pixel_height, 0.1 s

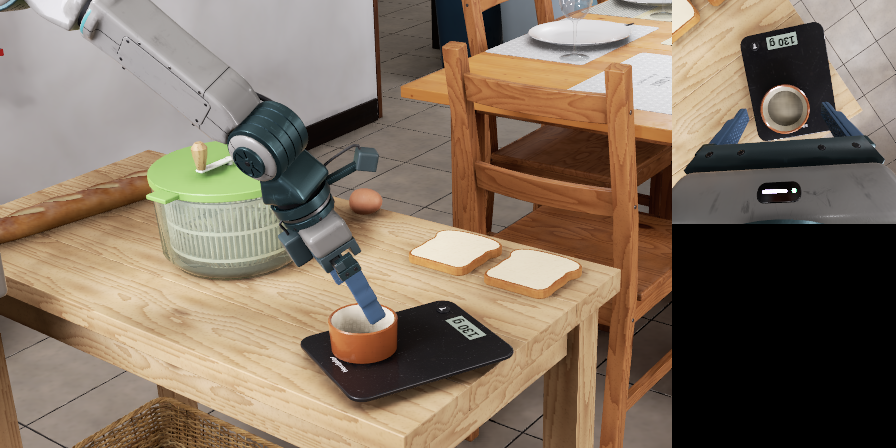R -10 591 1197, 39 91 14, 33 0 -94, 105. Camera 689, -2 39 92, 100 6 0

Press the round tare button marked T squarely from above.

R360288098500500501500
